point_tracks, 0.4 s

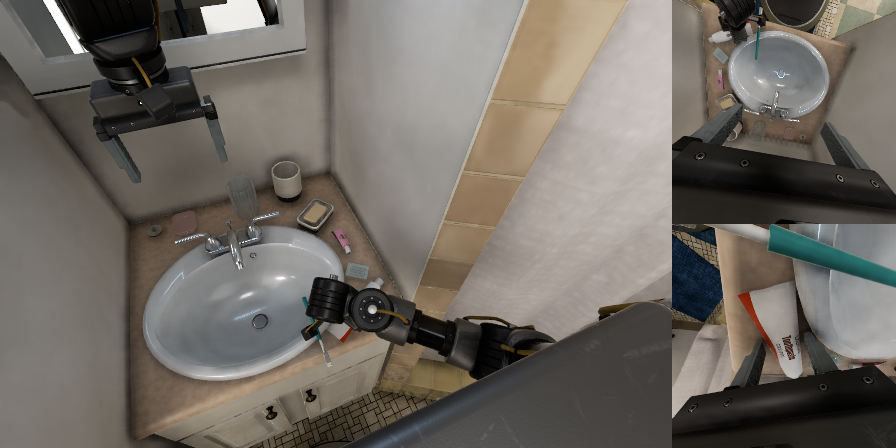R 43 208 791, 27 33 90, -77 -49 41, 54. L -226 -89 474, 0 64 77, -93 29 -24, 110. Head -22 50. Camera 758, 0 -64 -77
0: (339.9, 304.5, 0.682)
1: (365.4, 319.2, 0.775)
2: (341.0, 300.5, 0.806)
10: (140.0, 79.9, 0.382)
11: (129.3, 172.4, 0.458)
12: (223.4, 150.6, 0.489)
head: (-0.384, 0.873)

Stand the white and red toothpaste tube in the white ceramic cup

0: (339.6, 304.7, 0.682)
1: (364.2, 318.6, 0.776)
2: (341.7, 301.4, 0.805)
10: (139.7, 80.0, 0.382)
11: (129.1, 172.5, 0.458)
12: (223.2, 150.6, 0.489)
